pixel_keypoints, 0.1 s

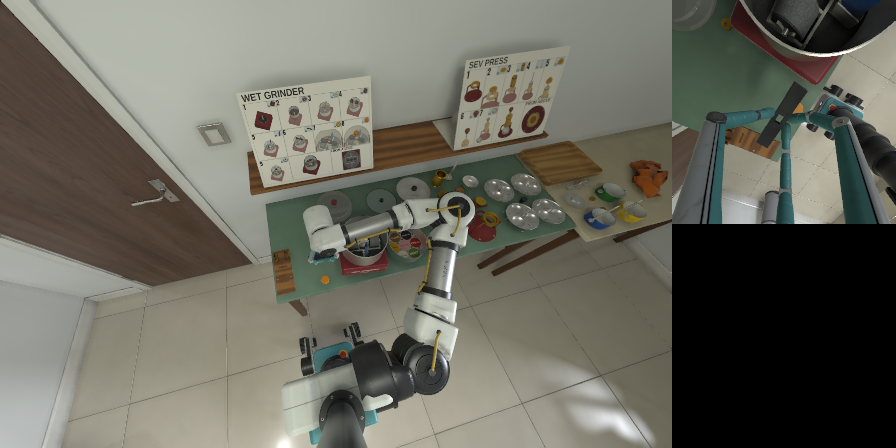R -49 134 894, 0 49 87, 19 86 -48, 17, tips 0 -22 199, 6 9 197, -8 9 196. Base. Camera 1014, 0 -49 -87

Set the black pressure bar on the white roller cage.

R491516445492532448493540455t500512497i495491498m505493498 B500500500
